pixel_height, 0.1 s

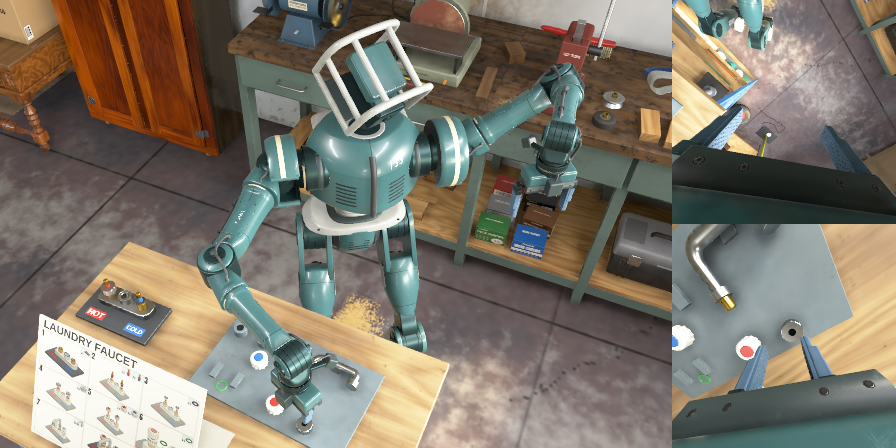R -93 1306 688, 0 100 2, 69 1 -72, 46. L 460 1060 1064, 0 100 0, 98 0 18, 110. Base. Camera 1384, -1 72 69, 100 1 0

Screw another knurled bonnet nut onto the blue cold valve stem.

R302414067499497500500 L537206325 B500500500
